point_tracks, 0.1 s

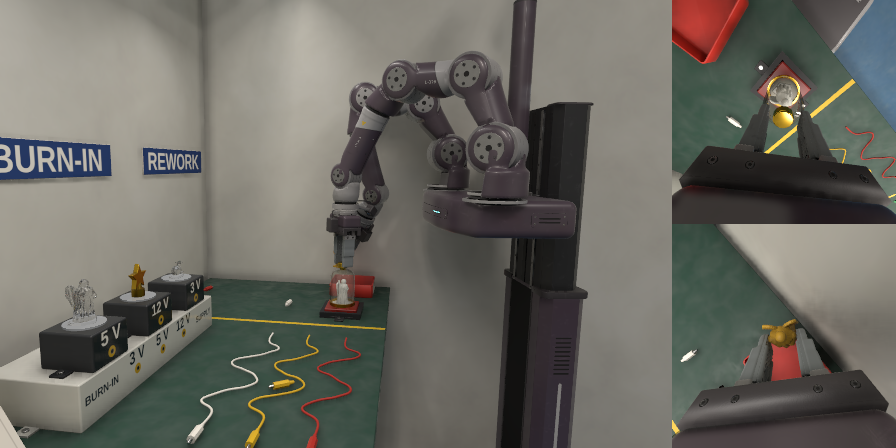R 26 91 1437, -41 80 44, 64 -9 77, 34. L 20 97 1201, -3 99 12, 40 12 -91, 40. Camera 393, 1 -99 -13
0: (359.8, 221.3, 1.384)
1: (337.9, 253.0, 1.416)
2: (348.6, 250.5, 1.458)
10: (344.1, 214.6, 1.186)
11: (347.4, 262.0, 1.174)
12: (338.0, 257.6, 1.228)

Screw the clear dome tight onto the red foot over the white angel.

0: (359.8, 221.2, 1.384)
1: (338.4, 252.8, 1.418)
2: (348.1, 250.6, 1.456)
10: (344.0, 214.5, 1.186)
11: (344.1, 260.4, 1.192)
12: (341.0, 258.9, 1.210)
